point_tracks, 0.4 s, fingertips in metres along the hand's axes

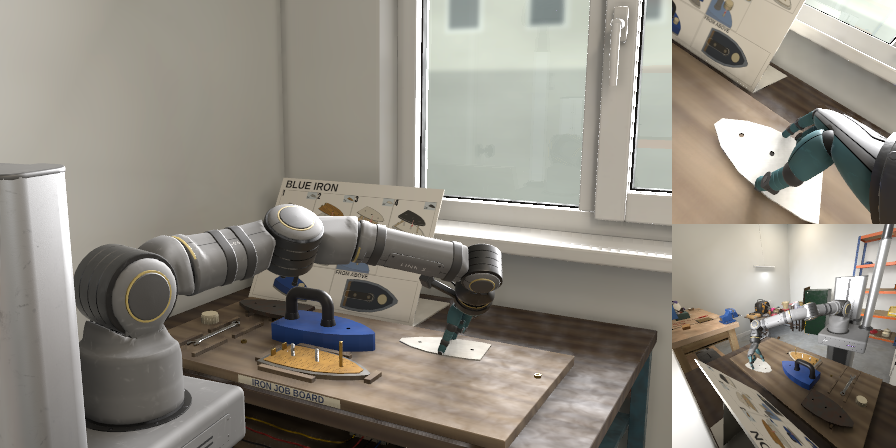R 205 212 1330, -33 88 34, 43 -18 88, 44, tips 13 0 105, 13 77 106, 5 37 54. Base. Camera 498, -1 -98 -19
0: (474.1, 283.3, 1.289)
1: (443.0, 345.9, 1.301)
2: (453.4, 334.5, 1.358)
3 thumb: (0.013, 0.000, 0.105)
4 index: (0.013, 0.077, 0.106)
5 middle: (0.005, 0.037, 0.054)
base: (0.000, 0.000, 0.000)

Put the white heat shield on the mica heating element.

0: (473.6, 279.0, 1.289)
1: (443.6, 340.3, 1.307)
2: (451.6, 331.7, 1.351)
3 thumb: (0.014, 0.034, 0.102)
4 index: (0.015, 0.045, 0.102)
